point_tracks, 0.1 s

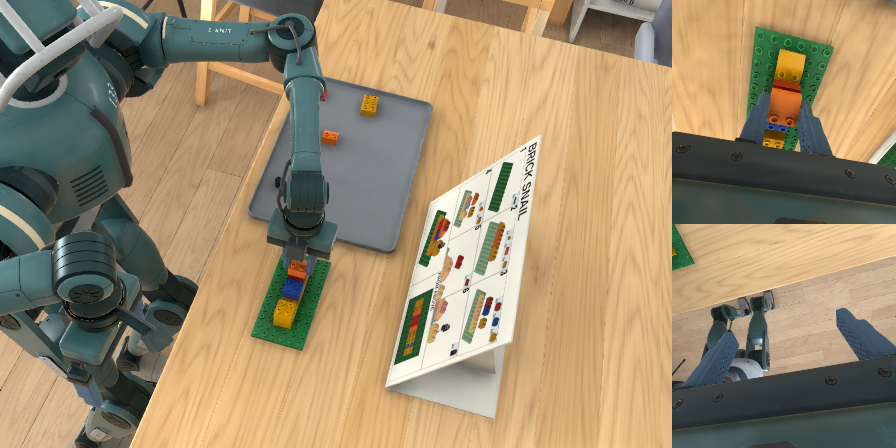R -280 167 983, -8 58 81, -28 77 -58, 110. L -66 72 1389, -9 59 81, 96 27 -9, 31. Base. Camera 1241, 8 -58 -81
0: (98.1, 307.9, 0.886)
1: (135.6, 311.9, 1.020)
2: (90.0, 400.8, 0.945)
10: (302.1, 224.1, 1.293)
11: (311.9, 267.2, 1.387)
12: (284.8, 259.5, 1.392)
base: (0.000, 0.000, 0.000)

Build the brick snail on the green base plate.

0: (97.9, 308.0, 0.886)
1: (135.5, 312.0, 1.020)
2: (89.9, 400.8, 0.945)
10: (301.9, 225.7, 1.297)
11: (303.6, 266.2, 1.392)
12: (292.8, 263.1, 1.394)
